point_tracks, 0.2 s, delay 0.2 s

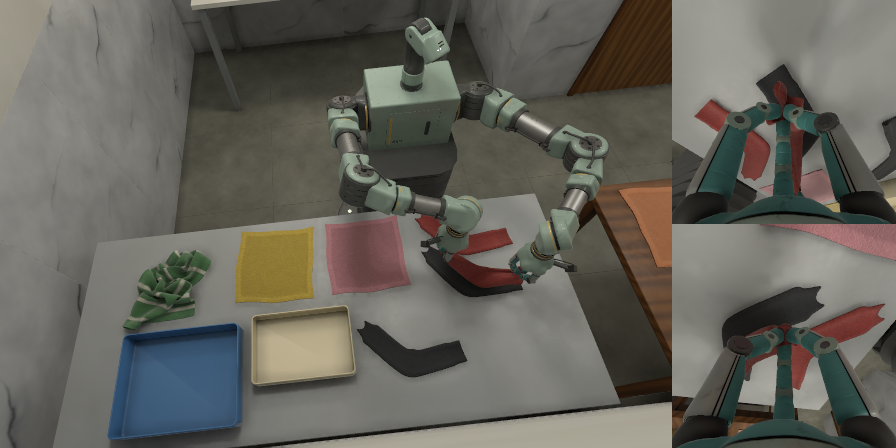R 341 86 1208, 5 48 88, 21 -86 46, 1, tips 0 -8 147, 7 5 148, -8 5 147. L 554 146 1163, 6 49 87, 8 86 -50, 2, tips 0 6 147, 8 -6 147, -8 -6 147. Base. Camera 2029, -5 -48 -88
0: (453.6, 233.2, 1.102)
1: (444.9, 253.9, 1.203)
2: (445.5, 247.7, 1.213)
3: (0.000, -0.008, 0.147)
4: (0.007, 0.005, 0.148)
5: (-0.008, 0.005, 0.147)
10: (536.4, 254.9, 1.059)
11: (522.2, 275.4, 1.158)
12: (519.8, 268.5, 1.169)
13: (0.000, 0.006, 0.147)
14: (0.008, -0.006, 0.147)
15: (-0.008, -0.006, 0.147)
base: (0.000, 0.000, 0.000)

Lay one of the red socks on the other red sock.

0: (447.9, 210.4, 1.138)
1: (439.5, 235.5, 1.234)
2: (440.9, 223.2, 1.254)
3: (0.000, 0.016, 0.132)
4: (-0.021, -0.012, 0.124)
5: (0.019, -0.011, 0.126)
10: (527.0, 231.5, 1.095)
11: (514.4, 255.5, 1.190)
12: (510.3, 242.8, 1.210)
13: (0.000, -0.017, 0.132)
14: (-0.019, 0.011, 0.125)
15: (0.018, 0.010, 0.126)
